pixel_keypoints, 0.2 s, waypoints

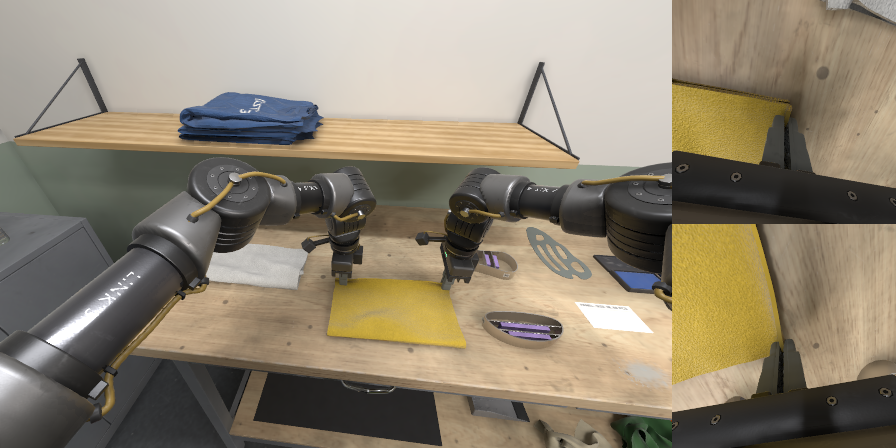R 284 154 704, 1 77 63, 13 -63 77, 3. L 20 145 718, 1 77 64, 12 -63 77, 3. Base. Head 6 34. Camera 713, 0 -82 -57

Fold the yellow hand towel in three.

R621538500610597492606578509 L507532501507571510505590492 B500500500
